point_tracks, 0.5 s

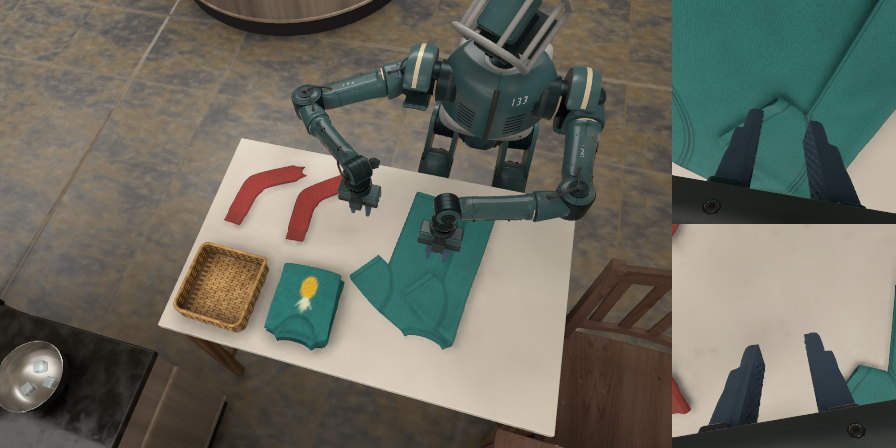R 72 -41 1497, 8 46 88, 95 23 -21, 32. L 276 87 1420, 3 60 80, 95 22 -20, 32. Base. Camera 1407, -8 -46 -88
0: (358.3, 187.3, 1.391)
1: (351.3, 207.0, 1.502)
2: (368.6, 211.1, 1.491)
10: (441.1, 229.0, 1.324)
11: (444.7, 256.9, 1.415)
12: (425.9, 252.5, 1.425)
base: (0.000, 0.000, 0.000)

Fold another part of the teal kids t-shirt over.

0: (353.5, 206.9, 1.363)
1: (346.9, 225.4, 1.474)
2: (364.2, 230.4, 1.462)
10: (447.0, 201.2, 1.354)
11: (450.8, 227.4, 1.450)
12: (432.6, 222.8, 1.462)
